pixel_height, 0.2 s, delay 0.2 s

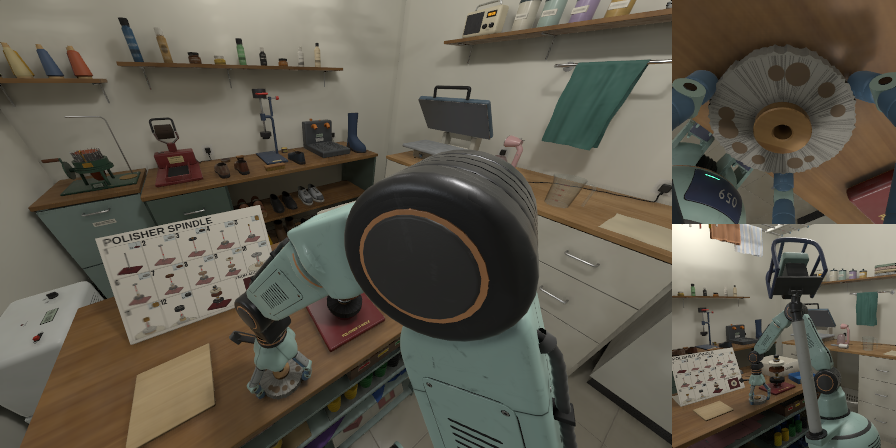R -131 588 263, 0 100 0, 63 0 77, 99, tips 0 -59 147, 50 28 146, -50 28 147. Base. Camera 613, 0 54 84, 100 0 0

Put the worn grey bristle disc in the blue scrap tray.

R281369025500500500480t500543490i448470479m552470478 B500500500
